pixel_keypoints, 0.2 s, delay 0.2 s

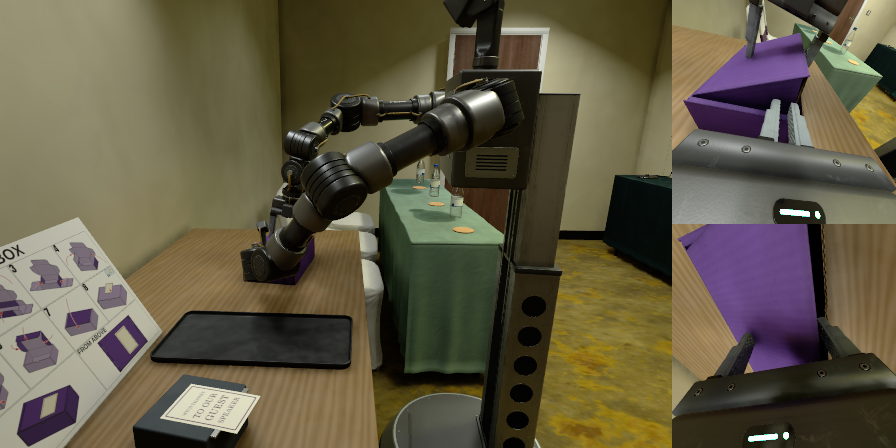R -150 42 1273, -18 94 29, 97 22 -13, 88. L -147 87 1163, 16 -2 99, 98 6 -16, 13. Base. Camera 1299, 1 -97 -26

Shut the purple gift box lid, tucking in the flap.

R457466501433516502472528499 L433554501454548500439547501 B500500500
